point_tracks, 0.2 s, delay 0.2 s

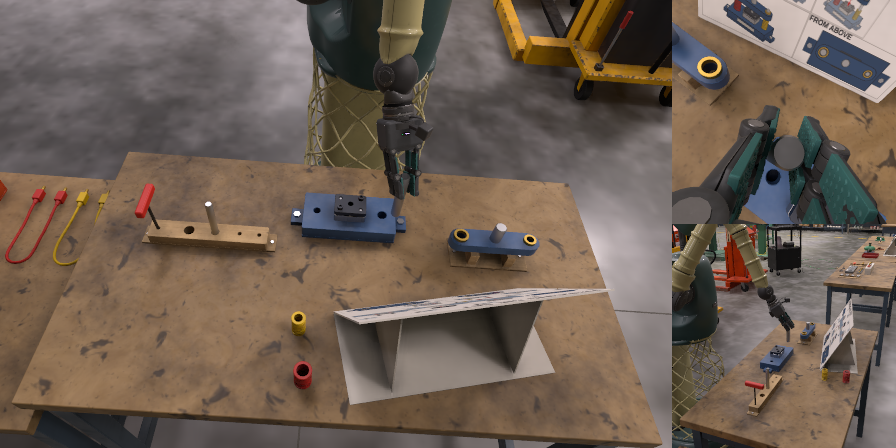R 144 -79 973, 12 92 36, -94 22 -24, 21. Camera 1744, 6 -61 -79
0: (398.7, 129.7, 0.929)
1: (411.3, 184.1, 0.978)
2: (393.8, 187.9, 0.968)

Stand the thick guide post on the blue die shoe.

0: (398.4, 132.3, 0.935)
1: (406.9, 187.0, 0.982)
2: (398.4, 188.9, 0.977)
